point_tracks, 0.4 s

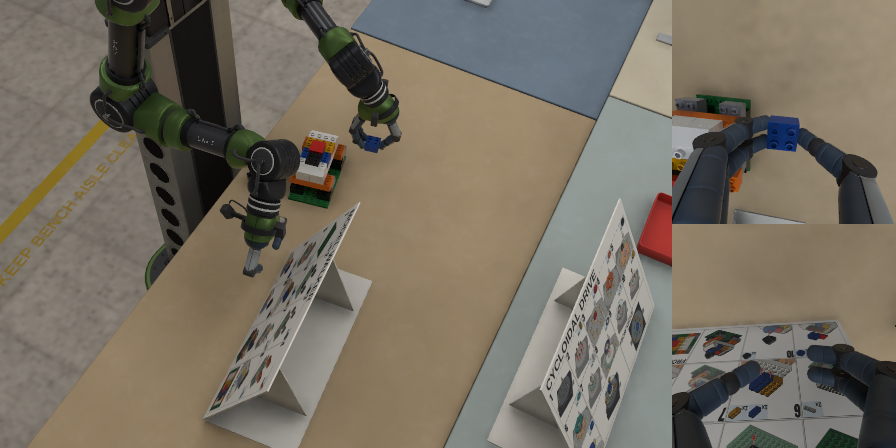R -140 68 1632, -2 57 82, 34 -77 54, 44, tips 0 -31 129, 12 30 130, -12 30 130. L 86 -188 1904, -6 55 83, 96 26 -10, 25, tips 0 20 144, 12 -22 147, -12 -22 146. Base. Camera 1536, 2 -58 -82
0: (260.6, 222.3, 1.534)
1: (257.5, 270.3, 1.615)
2: (270.2, 244.7, 1.650)
3: (0.000, -0.031, 0.129)
4: (0.012, 0.030, 0.130)
5: (-0.012, 0.030, 0.130)
10: (378.0, 105.9, 1.805)
11: (381.9, 143.5, 1.902)
12: (363.1, 138.6, 1.906)
13: (0.000, 0.020, 0.144)
14: (0.012, -0.022, 0.147)
15: (-0.012, -0.022, 0.146)
base: (0.000, 0.000, 0.000)

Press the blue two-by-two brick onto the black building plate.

0: (260.8, 222.2, 1.534)
1: (257.7, 270.4, 1.615)
2: (270.4, 244.8, 1.650)
10: (336.1, 101.3, 1.724)
11: (337.3, 140.1, 1.822)
12: (324.2, 136.6, 1.824)
13: (0.000, -0.010, 0.129)
14: (0.012, 0.005, 0.136)
15: (-0.012, 0.005, 0.135)
